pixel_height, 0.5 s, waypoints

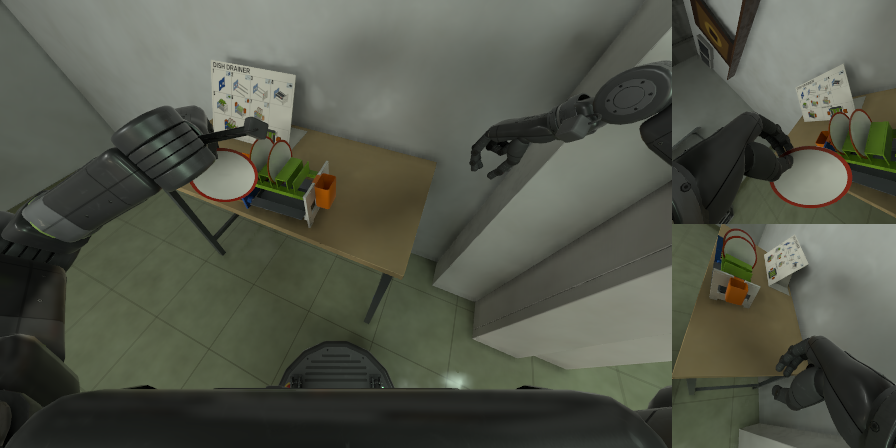R 336 334 398, 0 100 1, -58 -1 82, 20, tips 14 29 125, 24 64 125, 6 64 125, -10 40 66, -22 39 60. L -251 277 387, -20 89 42, 37 46 -80, 1, tips 15 -40 123, 23 -55 124, 6 -55 124, -10 -43 56, -21 -40 53. Base. Head 0 52. Camera 628, 0 81 59, 100 0 0

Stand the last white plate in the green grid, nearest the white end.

R484168293500500500500t500500500i500499501m500500500r500500500l500500500 L270119345506435503499t500487495i499504499m500504498r500500500l501500500 B500500500 E500499
